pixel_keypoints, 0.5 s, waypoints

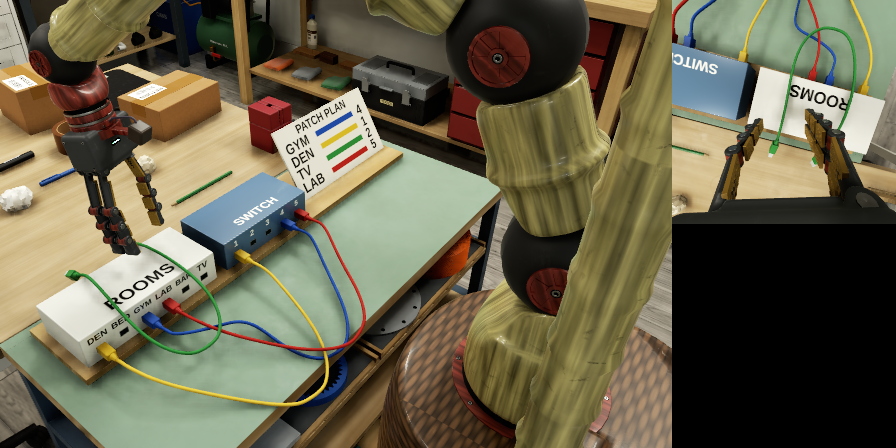R -307 7 908, 18 83 53, -36 56 -75, 68. Base. Camera 670, 0 -80 -60

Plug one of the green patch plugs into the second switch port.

R262382563311466541264501559 B500500500
